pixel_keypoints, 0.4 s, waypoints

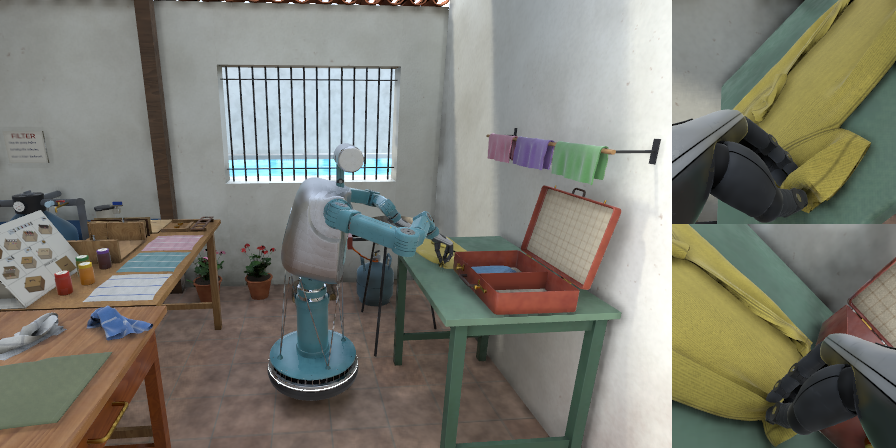R 487 163 1805, 3 96 27, 100 -5 8, 0, tips 13 39 125, 21 51 126, 4 51 125. L 372 101 2081, 2 96 27, -100 4 -7, 14, tips 15 -29 125, 21 -58 126, 4 -58 126. Base. Camera 682, 0 -96 -27

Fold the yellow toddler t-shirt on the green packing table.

R606514500t505530486i498482491m501492495 L571495501568528501571528501t500491500i500511498m500510499 B500500500
